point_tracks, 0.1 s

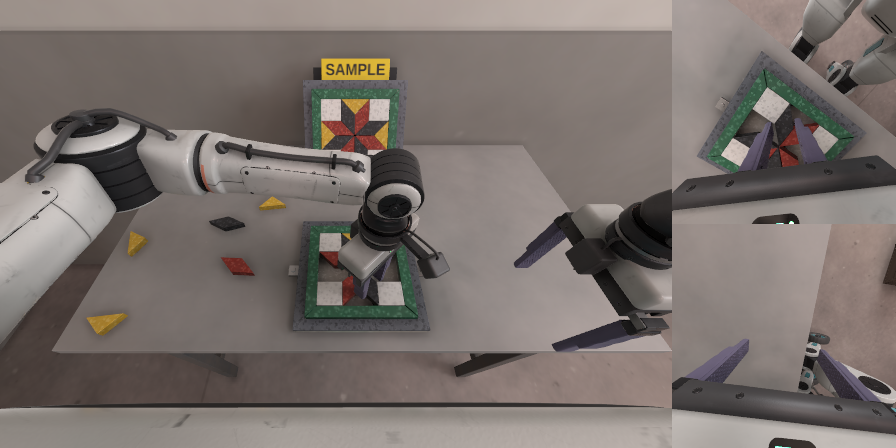R 340 125 420, 0 61 79, 0 79 -61, 128. L 64 112 491, 0 61 80, -71 56 -42, 40. Base. Head 0 53. Camera 495, 0 -61 -79
0: (603.0, 263.7, 0.324)
1: (522.2, 259.3, 0.465)
2: (566.9, 348.1, 0.375)
10: (376.2, 248.6, 0.395)
11: (357.7, 292.0, 0.478)
12: (378.3, 271.4, 0.504)
base: (0.000, 0.000, 0.000)
head: (-0.001, 0.918)

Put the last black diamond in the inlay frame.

0: (603.1, 263.8, 0.324)
1: (522.2, 259.4, 0.464)
2: (567.0, 348.3, 0.374)
10: (376.2, 248.5, 0.395)
11: (356.4, 293.2, 0.476)
12: (379.4, 270.2, 0.505)
head: (-0.002, 0.916)
